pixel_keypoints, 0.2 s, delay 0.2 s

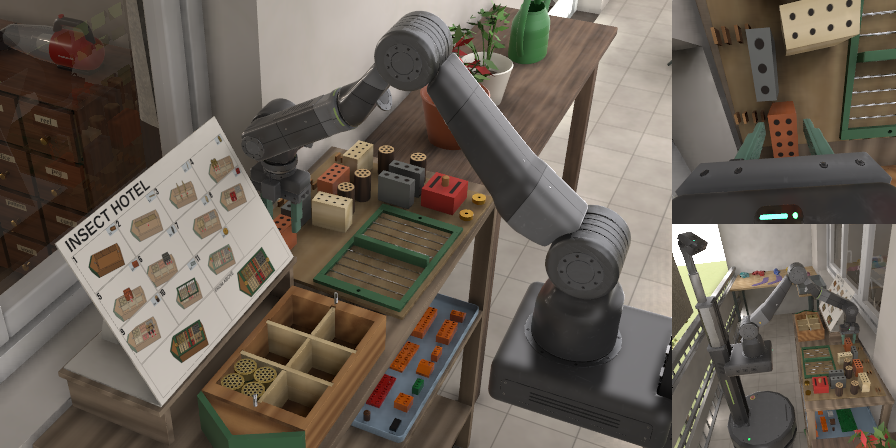R -107 -6 1877, 0 81 58, 87 28 -40, 54. Base. Camera 1995, 0 -82 -58

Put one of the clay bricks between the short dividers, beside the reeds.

R443418500441492495450496506 B500500500
